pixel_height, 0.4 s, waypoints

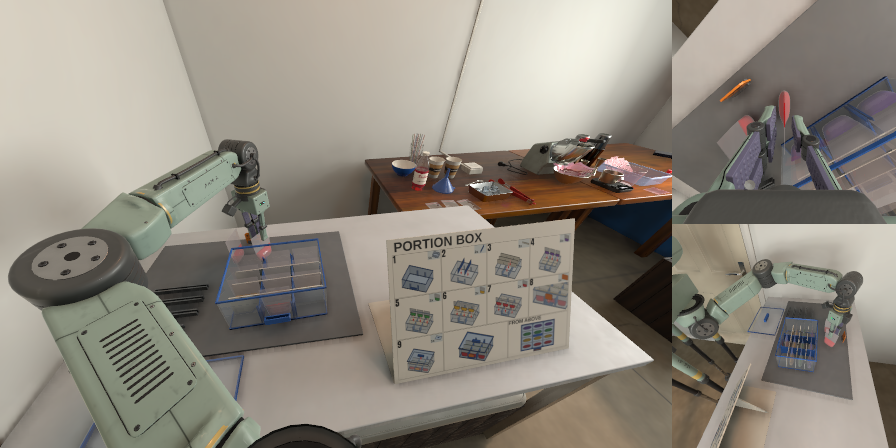R -236 437 537, 0 100 0, 88 0 -48, 20. Base. Camera 542, 0 60 80, 100 0 0

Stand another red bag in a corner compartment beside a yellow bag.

R259234100500501500486 B500500500
